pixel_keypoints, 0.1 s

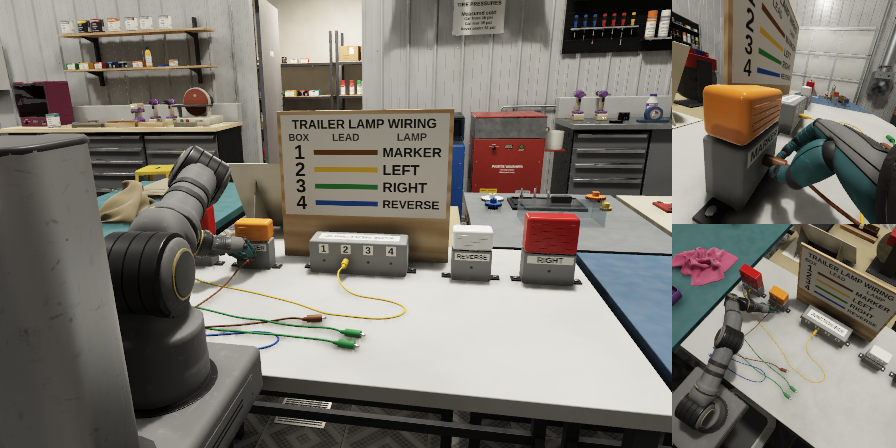R -220 86 1214, 34 52 78, 94 -20 -27, 2, tips 12 30 104, 13 51 105, 5 38 53. Base. Camera 463, -3 -96 -29

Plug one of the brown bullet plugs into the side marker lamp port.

R387514499409551499415550501t500499500i500500500m500500500 B500500500
